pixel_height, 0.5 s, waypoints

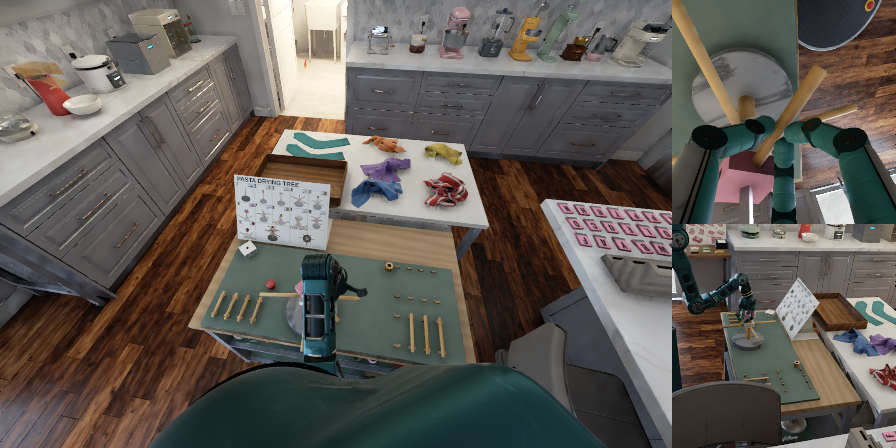R -42 723 289, -22 96 -15, -68 -26 -69, 7, tips 0 -18 153, 8 5 149, -8 4 149. Base. Head -35 50. Camera 936, 0 77 64, 100 0 0

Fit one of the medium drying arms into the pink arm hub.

R322304211500500500518t500496499i512506503m489507503 B500500500
